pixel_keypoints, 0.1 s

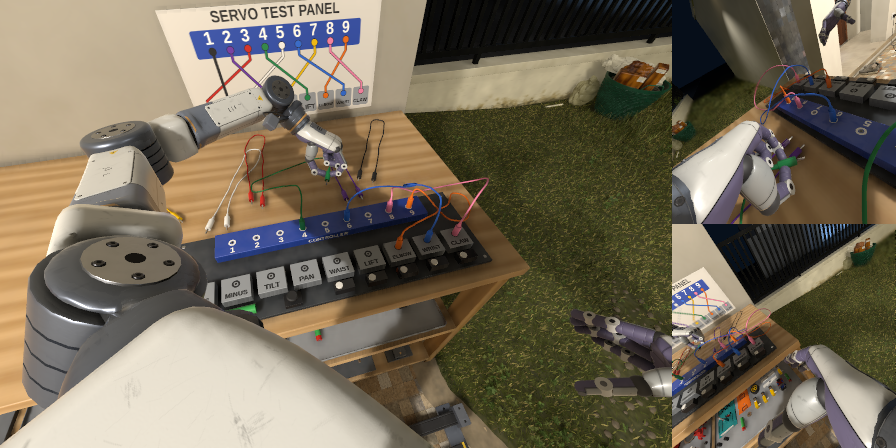R 351 178 399, -76 6 64, 51 -55 66, 96, tips 15 -12 123, 21 106 124, 4 106 125, -13 107 122, -28 104 102. L -17 -119 718, 11 81 58, -98 1 18, 1, tips 17 -34 106, 19 -56 108, 7 -44 64, -10 -41 57, -22 -41 52. Base. Head 40 50. Camera 526, 0 -64 -77

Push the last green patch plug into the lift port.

R872721499t500500500 L483354439492421464497422463t501492496i501507496m500499500r499498499l500499500 B500500500 E499500
